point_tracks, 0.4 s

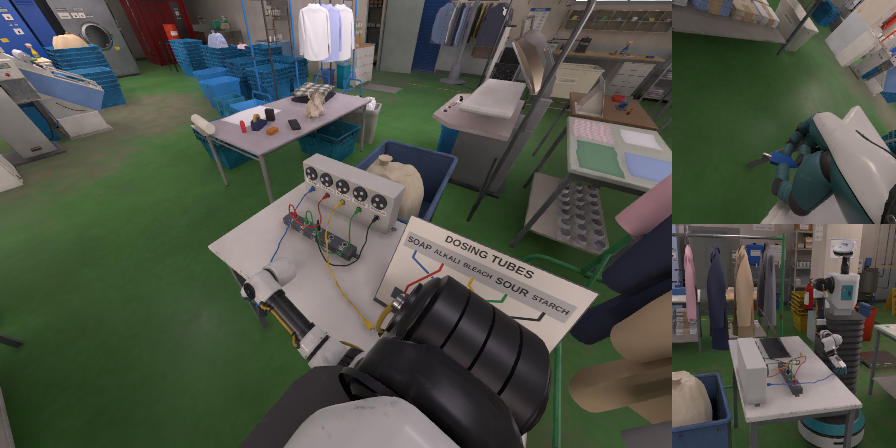R -257 264 756, 0 68 73, -99 -11 11, 1, tips 17 34 106, 18 58 109, 6 43 67, -10 40 60, -21 40 54. Base. Head -49 44. Camera 1515, 1 -72 -70
0: (248.6, 284.2, 0.668)
1: (261.7, 301.9, 0.754)
2: (255.8, 300.9, 0.757)
3: (0.017, 0.034, 0.106)
4: (0.018, 0.058, 0.109)
5: (0.006, 0.043, 0.067)
6: (-0.010, 0.040, 0.060)
7: (-0.021, 0.040, 0.054)
base: (0.000, 0.000, 0.000)
head: (-0.849, 0.763)

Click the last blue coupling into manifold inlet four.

0: (244.1, 275.5, 0.635)
1: (258.2, 295.0, 0.722)
2: (252.4, 294.1, 0.724)
3: (0.021, 0.057, 0.091)
4: (0.023, 0.036, 0.092)
5: (0.006, 0.043, 0.065)
6: (-0.010, 0.041, 0.057)
7: (-0.021, 0.041, 0.052)
